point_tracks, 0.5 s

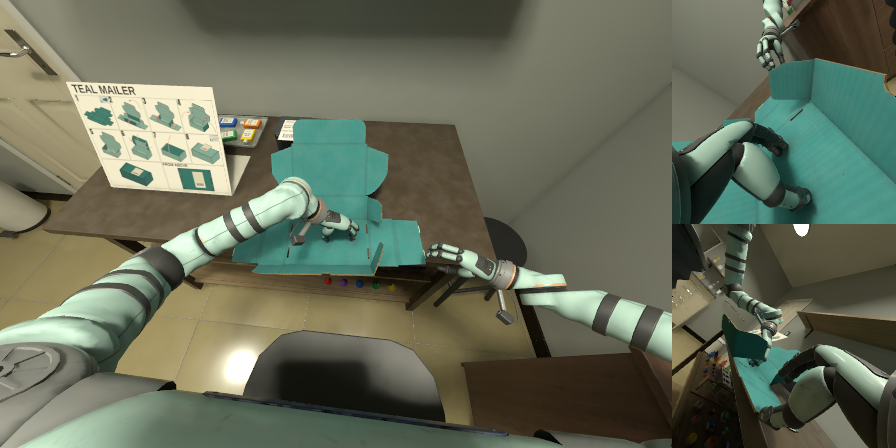R 247 91 551, -60 8 79, -61 -69 -39, 44, tips 13 11 104, 17 68 106, 4 67 105. L 10 39 622, 3 54 84, -99 11 -4, 55, tips 13 -5 104, 18 -73 106, 4 -73 105. Base. Head 6 50. Camera 558, -1 -54 -84
0: (492.0, 263.0, 0.456)
1: (441.0, 268.0, 0.563)
2: (429.7, 251.9, 0.538)
3: (0.013, 0.011, 0.104)
4: (0.017, 0.068, 0.106)
5: (0.004, 0.067, 0.105)
10: (337.5, 212.0, 0.521)
11: (325.0, 238.8, 0.621)
12: (351.8, 235.7, 0.623)
13: (0.013, -0.005, 0.104)
14: (0.018, -0.073, 0.106)
15: (0.004, -0.073, 0.105)
base: (0.000, 0.000, 0.000)
head: (0.102, 0.875)

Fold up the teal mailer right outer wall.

0: (495.8, 244.9, 0.421)
1: (447.6, 259.9, 0.530)
2: (431.3, 242.3, 0.515)
4: (0.017, 0.068, 0.105)
10: (327.7, 207.9, 0.513)
11: (317.6, 235.8, 0.613)
12: (344.4, 232.1, 0.615)
13: (0.007, -0.006, 0.104)
15: (0.004, -0.073, 0.106)
